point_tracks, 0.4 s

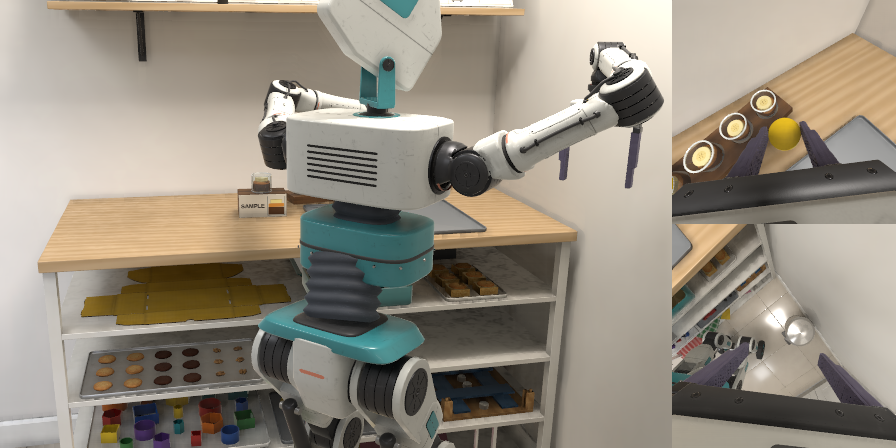R 566 -100 1588, -1 96 27, 84 16 -53, 128. L 144 -166 2319, 15 61 78, 97 7 -24, 58. Base. Camera 560, 1 -96 -27
0: (600.4, 122.2, 1.555)
1: (560.5, 173.1, 1.627)
2: (630.0, 181.5, 1.549)
10: (376.3, 145.0, 2.225)
11: (392.4, 171.6, 2.309)
12: (368.3, 170.2, 2.328)
base: (0.000, 0.000, 0.000)

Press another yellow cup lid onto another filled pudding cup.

0: (600.4, 122.3, 1.555)
1: (560.5, 173.2, 1.627)
2: (630.0, 181.6, 1.549)
10: (372.6, 142.4, 2.268)
11: (387.8, 168.6, 2.352)
12: (366.4, 167.1, 2.371)
